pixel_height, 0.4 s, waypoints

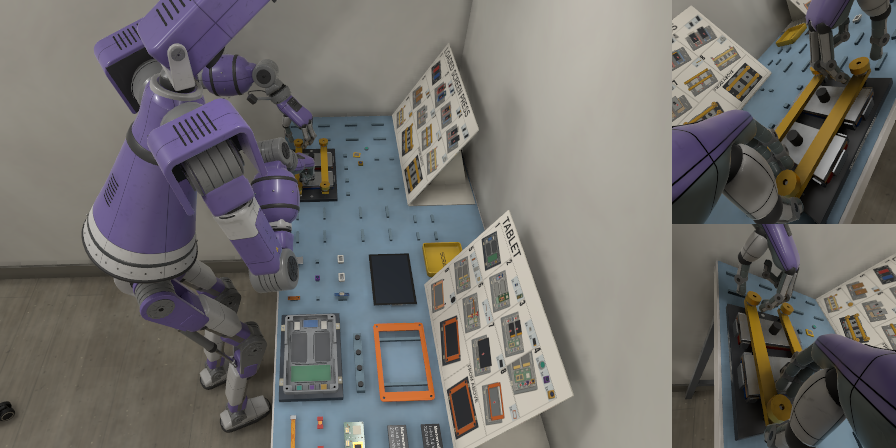R -104 1058 1123, 0 100 0, 57 -1 82, 39, tips 15 20 124, 24 74 125, 7 74 125, -10 40 66. L -113 1057 1315, 0 100 1, -88 0 47, 31, tips 15 -23 124, 24 -71 125, 6 -69 125, -10 -40 66. Base. Camera 1112, 0 74 68, 100 0 0

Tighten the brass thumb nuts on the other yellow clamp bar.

R297184054t500500500i500500500m500500500r500501499 L296140055501500500474t503470490i499516496m500515494r500500497
